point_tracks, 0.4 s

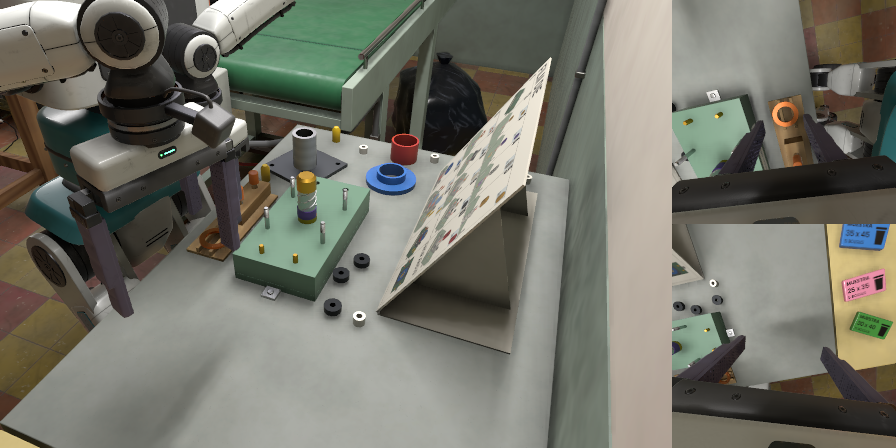R -169 47 575, -1 79 61, -66 45 -60, 128. L -195 -20 850, -2 79 61, -90 -28 33, 65. Base. Camera 577, 2 -79 -61
0: (157.4, 171.9, 0.502)
1: (231.6, 235.0, 0.619)
2: (116.0, 303.6, 0.530)
10: (202.9, 144.2, 0.777)
11: (191.5, 203.4, 0.865)
12: (235.6, 217.7, 0.836)
base: (0.000, 0.000, 0.000)

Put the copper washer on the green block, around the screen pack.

0: (157.5, 171.6, 0.502)
1: (231.7, 234.7, 0.619)
2: (116.2, 303.3, 0.530)
10: (202.8, 159.9, 0.794)
11: (190.0, 217.4, 0.879)
12: (235.1, 230.3, 0.854)
